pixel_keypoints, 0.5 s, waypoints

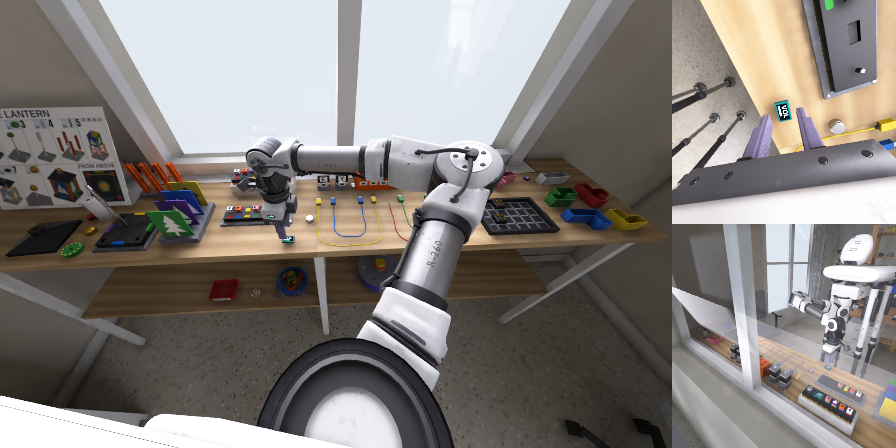R -145 13 626, -1 68 74, 7 -73 68, 35. Base. Camera 525, 0 -67 -74

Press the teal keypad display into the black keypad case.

R443463514447523511452501511
